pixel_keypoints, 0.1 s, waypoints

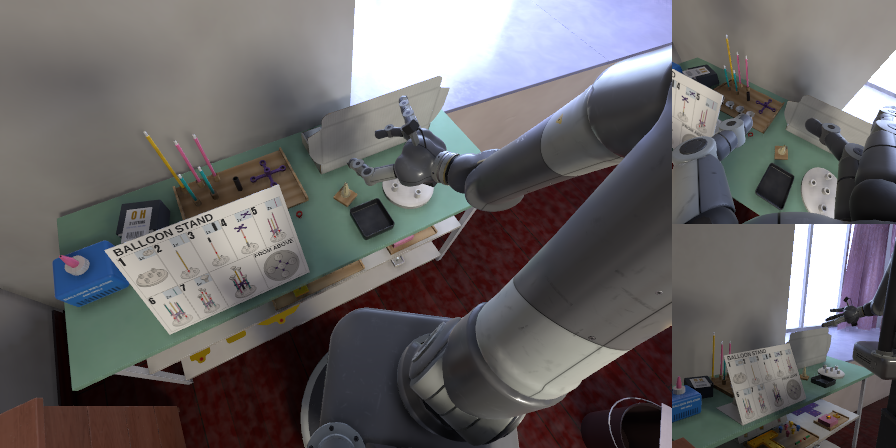R 81 -171 729, -66 -36 66, 64 -74 23, 72, tips 0 -56 176, 30 122 160, 0 40 178, -30 122 160. Camera 938, 0 -49 -87

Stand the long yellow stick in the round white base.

R539383484489393496509357493t500515500i500503497m500498500r500503497
